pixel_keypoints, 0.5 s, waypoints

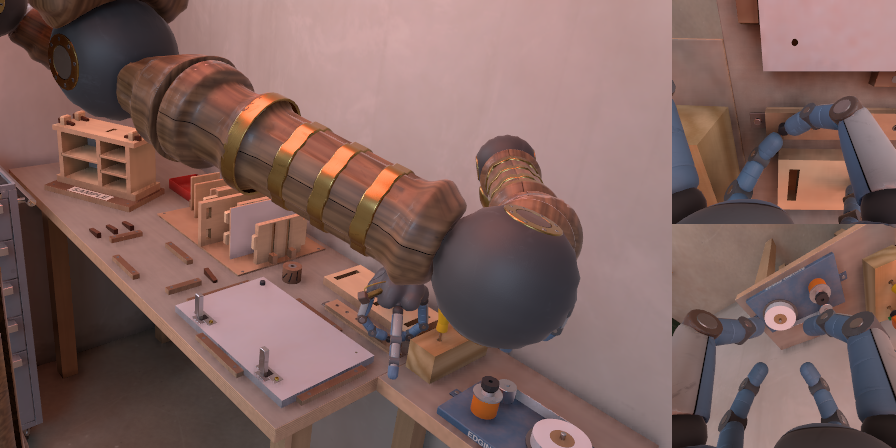R 286 159 1007, 19 85 49, 52 -51 68, 70, tips 0 -45 179, 45 0 179, 0 45 179, -45 0 179. L 120 257 1412, -11 91 41, -99 -12 0, 12, tips 0 15 163, 146 0 157, 0 -16 163, -146 0 158. Base. Camera 822, 10 -91 -41

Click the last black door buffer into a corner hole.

R673555500669673502686623498t500500500i500500500m501500500r500500500 L560600499548669499556670499t500496499i494500505m500507497r506500505 B500500500
